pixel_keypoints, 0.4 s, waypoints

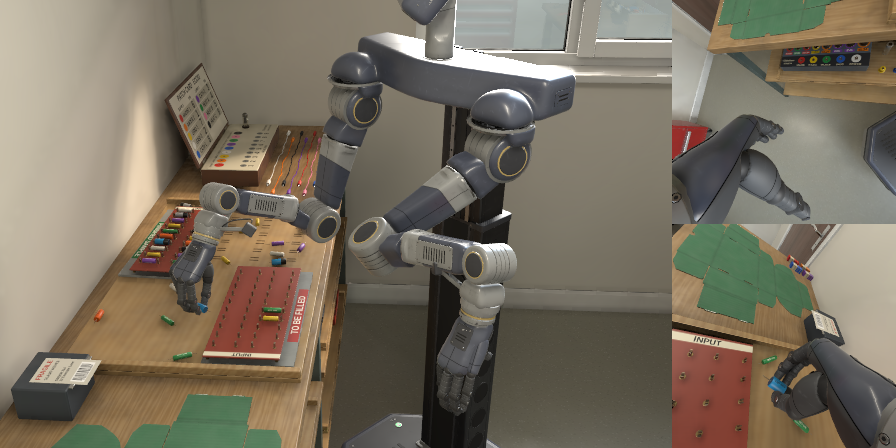R -298 177 1591, 1 89 45, -52 39 -76, 13, tips 15 32 124, 24 60 125, 7 60 125, -10 41 59, -22 41 53. L 233 276 1307, 33 69 65, 68 -65 34, 96, tips 15 12 123, 21 -106 124, 4 -106 125, -13 -107 122, -28 -104 102. Base. Camera 965, -1 -90 -44

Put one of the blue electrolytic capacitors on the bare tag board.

R377554490383622488380630493t501505498i500497499m500498499r500500501l500500500 L613668500648694500608763500 B500500500
